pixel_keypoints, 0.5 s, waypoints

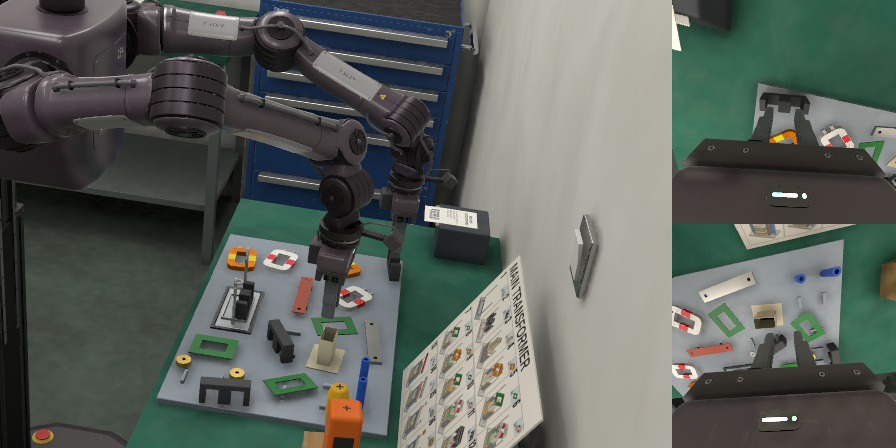R -9 132 1552, -12 88 46, -20 44 -88, 28. L 122 37 1920, -12 88 45, 2 46 -89, 30. Base. Camera 975, 12 -88 -46

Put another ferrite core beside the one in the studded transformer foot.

R503524500 L566470508 B500500500
